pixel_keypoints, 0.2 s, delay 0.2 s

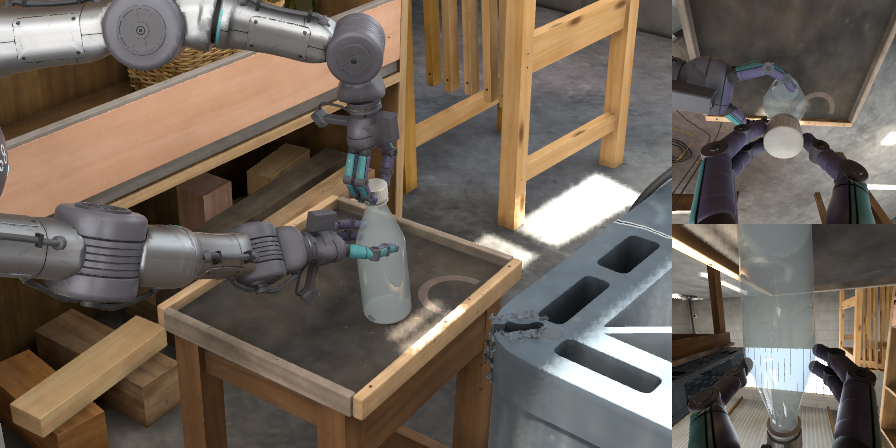R 43 18 1314, 77 -10 63, -62 -33 71, 46, tips 0 -31 96, 8 28 97, -8 25 97. L 45 -41 1280, 14 85 51, 58 -49 66, 25, tips 0 19 95, 8 -19 96, -8 -17 96. Camera 1261, 0 -87 -49

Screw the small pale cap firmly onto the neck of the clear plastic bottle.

R455538500550532504522510496t500518498i500486498m500487498 L525304500552429504524464497t500507501i500494501m500492501
